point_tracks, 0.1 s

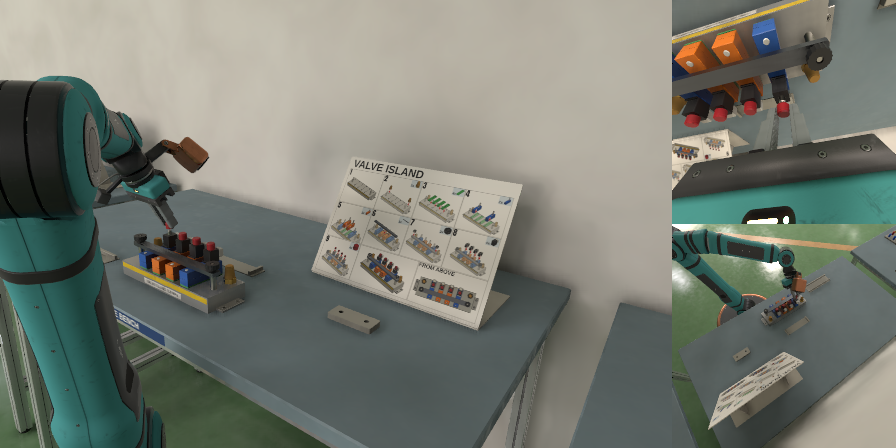R -384 -8 1080, 24 73 64, -80 -21 55, 17. Camera 469, 4 -95 -31
0: (140.5, 178.0, 1.003)
1: (172.0, 221.3, 1.069)
2: (162.2, 217.9, 1.090)

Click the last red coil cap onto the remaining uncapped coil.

0: (140.5, 180.8, 1.004)
1: (170.8, 223.4, 1.073)
2: (163.4, 220.8, 1.089)
